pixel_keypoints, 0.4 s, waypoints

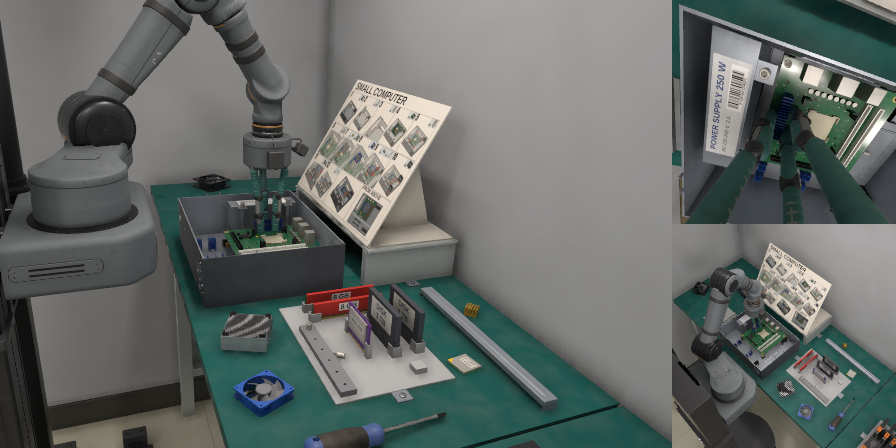R -152 1 1219, -5 93 36, 99 10 -11, 21. Base. Camera 491, 5 -93 -35

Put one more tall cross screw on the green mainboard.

R429364475424446475433447476 B500500500
